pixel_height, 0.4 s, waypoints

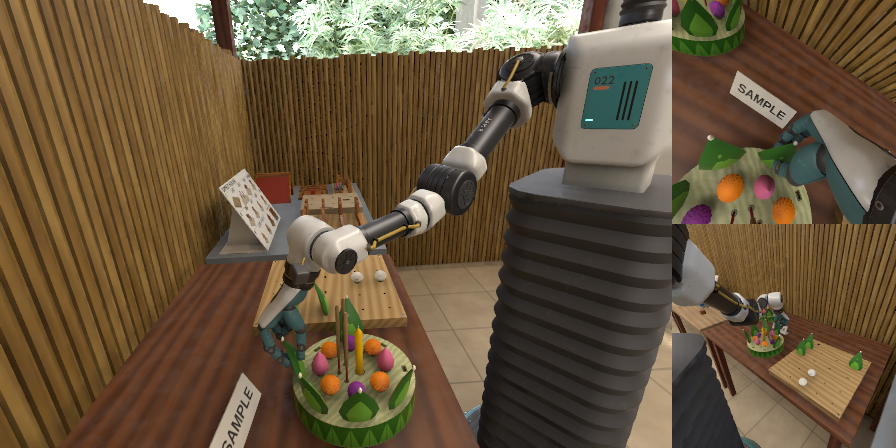R -99 428 492, 28 95 -17, -96 28 -3, 10, tips 14 34 124, 24 58 125, 6 58 125, -10 42 56, -22 42 51. Base. Camera 493, -1 33 94, 100 4 0

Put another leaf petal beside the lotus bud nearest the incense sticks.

R292355065500500500517t500492500i500510500m500509500r500498503l500499502 B500500500
